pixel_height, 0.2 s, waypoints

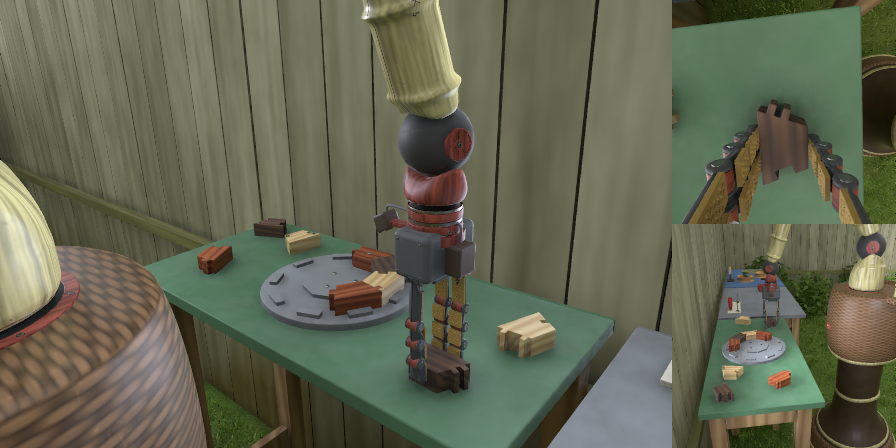R 105 383 570, 0 100 0, -74 0 -67, 46. Base. Camera 416, -2 33 94, 100 5 0

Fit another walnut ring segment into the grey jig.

R429319082500486500490 B501500500
